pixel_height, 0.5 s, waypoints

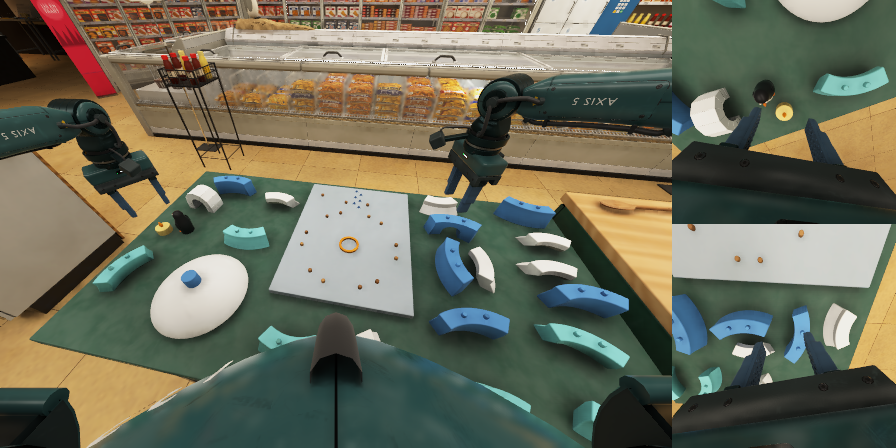R 276 327 400, 0 100 -1, -9 1 100, 54. L -467 367 423, 0 100 -1, -72 -1 -70, 62. Base. Head 0 46. Camera 481, 0 72 70, 100 0 0

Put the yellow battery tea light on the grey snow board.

R462207099501545500500 L145208091500490501500 B500500500 E503499
